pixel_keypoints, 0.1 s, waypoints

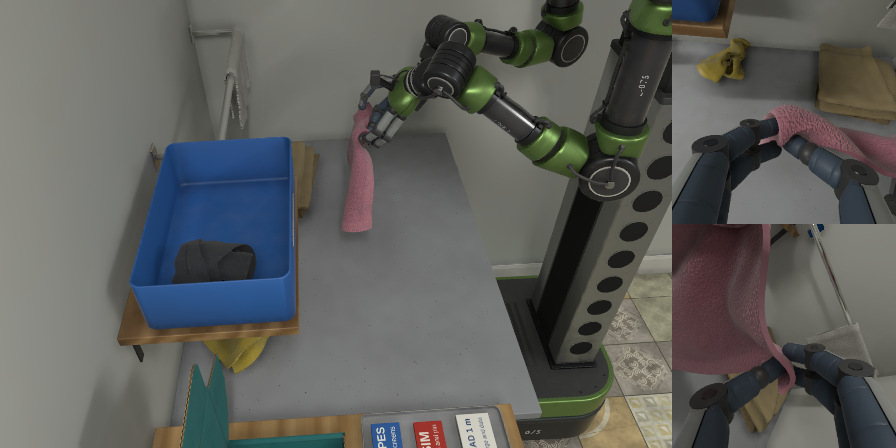R 66 -262 1287, -91 39 14, -41 -85 -34, 0, tips 0 -6 141, 12 7 144, -12 6 144. L 67 -181 1164, -57 60 55, -2 -69 73, 0, tips 0 7 142, 12 -10 145, -12 -9 144. Base. Camera 1001, -3 -73 -68

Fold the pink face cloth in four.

R578282497532327498527312492t500515492i500490495m500489495 L574310501535370499536378499t500485492i500515494m500514494 B500500500
